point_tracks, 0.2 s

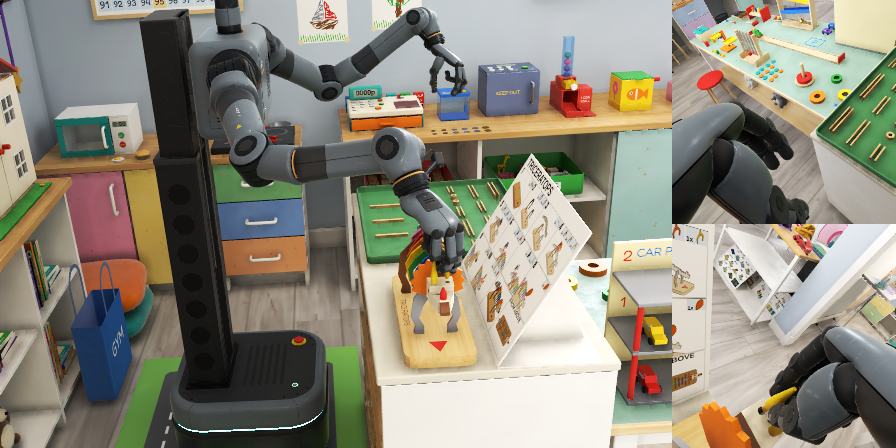R 190 71 1323, 10 92 38, 50 28 -82, 1, tips 17 36 123, 24 58 126, 6 49 122, -14 43 57. L 325 -403 2264, -16 97 16, -93 -21 31, 42, tips 17 -17 124, 26 -76 125, 6 -76 124, -13 -40 66. Base. Camera 814, -6 -91 -40
0: (440.3, 199.5, 1.277)
1: (440.1, 261.5, 1.331)
2: (447.5, 265.4, 1.314)
3: (0.017, 0.036, 0.123)
4: (0.024, 0.058, 0.126)
5: (0.006, 0.049, 0.122)
6: (-0.014, 0.043, 0.057)
10: (451.2, 47.9, 2.244)
11: (433.5, 86.8, 2.273)
12: (453.8, 90.0, 2.254)
13: (0.017, -0.017, 0.124)
14: (0.026, -0.076, 0.125)
15: (0.006, -0.076, 0.124)
16: (-0.013, -0.040, 0.066)
base: (0.000, 0.000, 0.000)

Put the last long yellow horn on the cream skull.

0: (440.3, 199.2, 1.278)
1: (440.4, 261.3, 1.332)
2: (447.5, 265.0, 1.315)
3: (0.020, 0.048, 0.119)
4: (0.023, 0.046, 0.121)
5: (0.006, 0.050, 0.122)
6: (-0.013, 0.042, 0.057)
10: (451.1, 47.9, 2.245)
11: (433.5, 86.8, 2.274)
12: (453.7, 90.0, 2.255)
14: (0.027, -0.076, 0.125)
15: (0.006, -0.077, 0.124)
